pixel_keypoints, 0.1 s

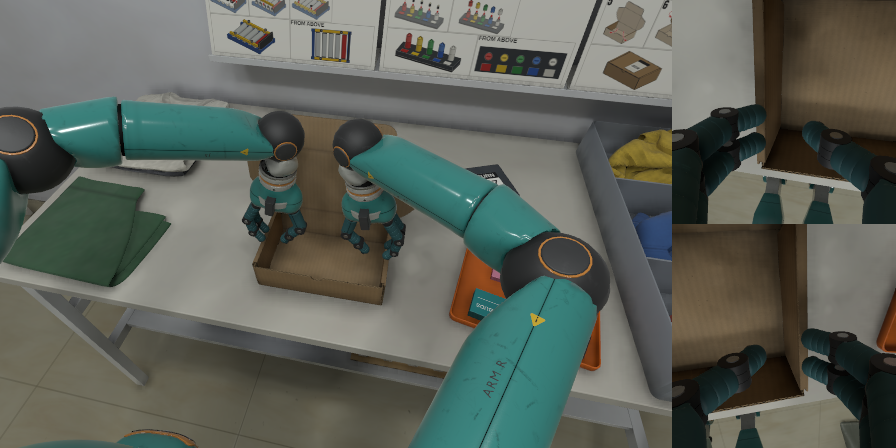R 74 44 715, 18 67 72, 96 3 -27, 25, tips 0 -22 146, 12 21 146, -12 21 147. L -119 19 739, -16 62 77, 96 26 -1, 26, tips 0 22 146, 12 -21 146, -12 -21 147. Base. Camera 1477, -1 -65 -76

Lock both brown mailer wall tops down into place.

R531467502528535501549536503t500500500i500500500m500500500 L440451503450520502425509502t500500500i500500500m500500500 B500500500
